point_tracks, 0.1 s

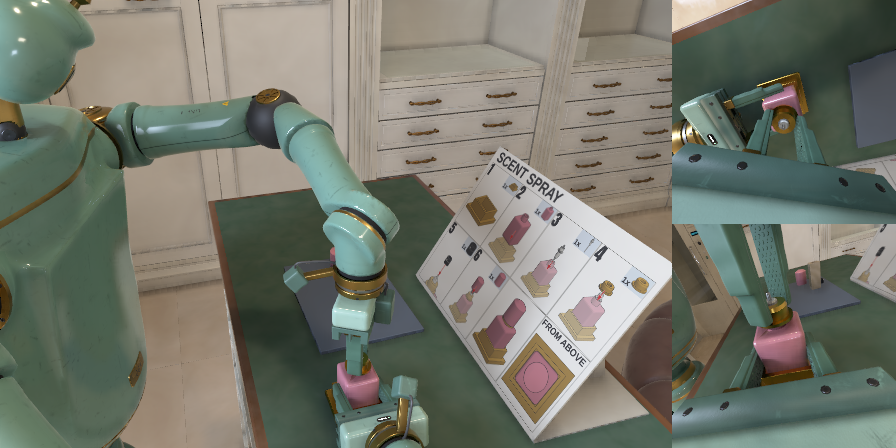R 33 239 801, -27 -27 92, 96 -14 24, 50. L 31 186 777, 0 87 49, 25 -47 85, 29. Base. Camera 639, -1 -87 -49
0: (387.5, 440.8, 0.690)
1: (334.5, 393.2, 0.792)
2: (380.3, 383.0, 0.809)
10: (358.6, 285.8, 0.719)
11: (360.5, 344.3, 0.798)
12: (353.1, 367.8, 0.757)
base: (0.000, 0.000, 0.000)

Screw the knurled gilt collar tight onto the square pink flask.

0: (387.9, 440.4, 0.690)
1: (338.1, 392.2, 0.793)
2: (377.2, 383.5, 0.808)
10: (359.0, 286.7, 0.719)
11: (359.2, 351.4, 0.787)
12: (355.5, 360.9, 0.770)
